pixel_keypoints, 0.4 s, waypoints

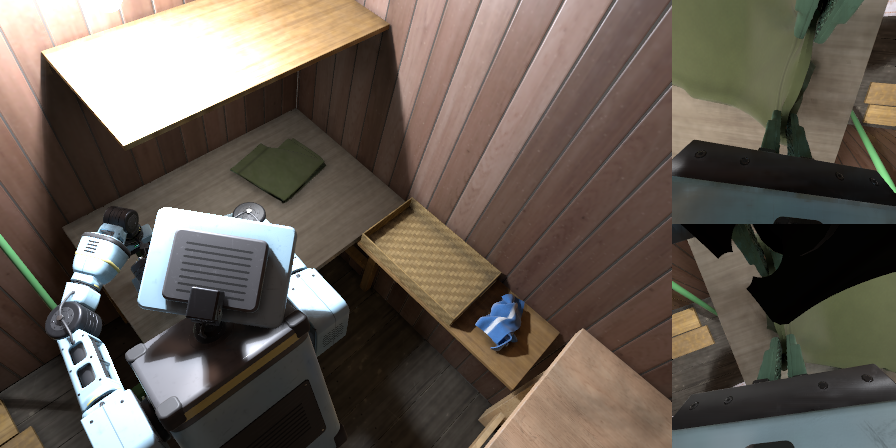R -545 181 1425, -23 26 94, 81 -48 33, 9. L -602 108 1474, 2 58 82, -82 47 -32, 10. Base. Camera 1446, 11 -57 -81

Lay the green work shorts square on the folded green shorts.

R331549481329566480336561479 L311491482316529480323525480 B500500500
